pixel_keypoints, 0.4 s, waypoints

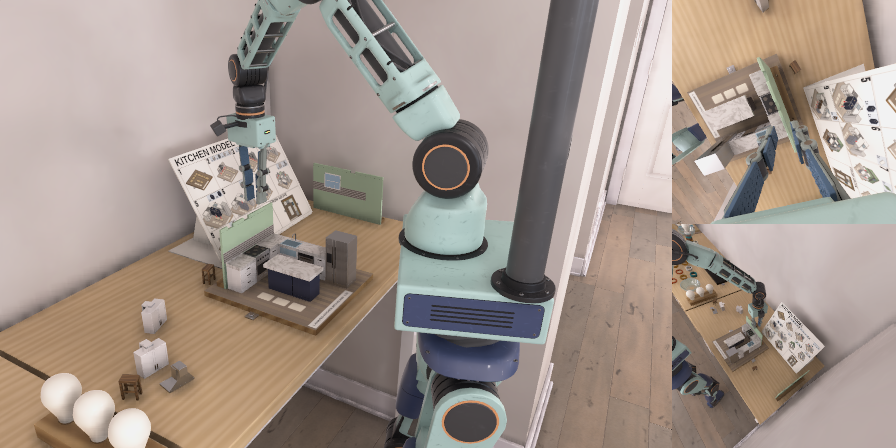R -189 -73 1248, -1 91 42, -81 -25 53, 26. Base. Camera 662, 1 -91 -41

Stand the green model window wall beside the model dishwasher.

R445355562450430555444422564 B500500500
